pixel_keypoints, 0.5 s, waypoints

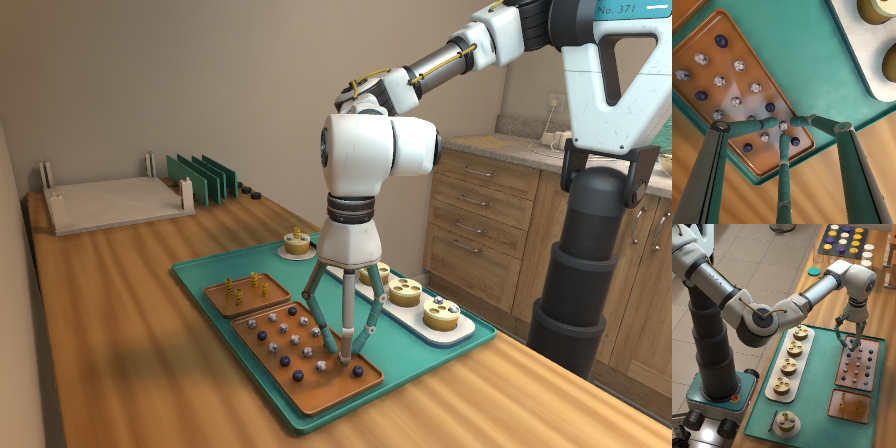R 11 181 625, -4 94 35, 87 20 -44, 21, tips 0 -17 199, 15 9 199, -14 9 200. Base. Camera 414, 4 -94 -35

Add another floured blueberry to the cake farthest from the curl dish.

R510579502500687495512694510t500509500i493495500m507495500
